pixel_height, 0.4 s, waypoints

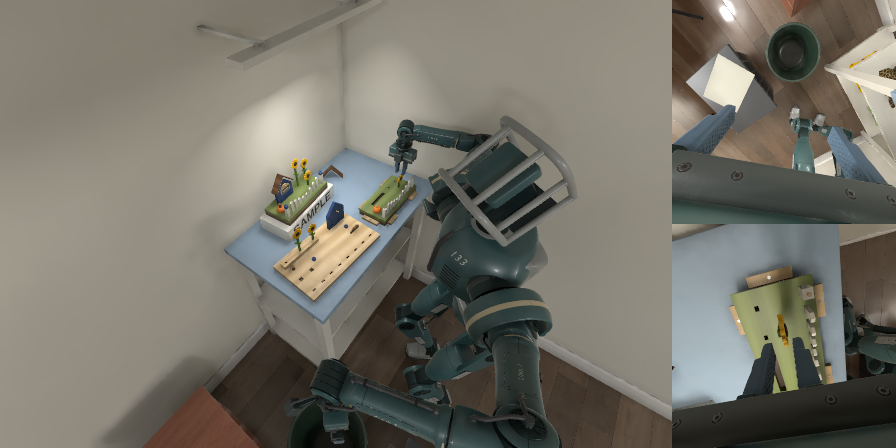R 238 923 1119, -1 100 -1, 79 0 -62, 22. L -44 821 165, 0 100 0, -7 0 100, 110. Base. Camera 1060, -4 75 66, 100 6 0

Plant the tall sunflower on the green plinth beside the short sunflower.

R375181164500502500505 L336407239500500500500 B500500500
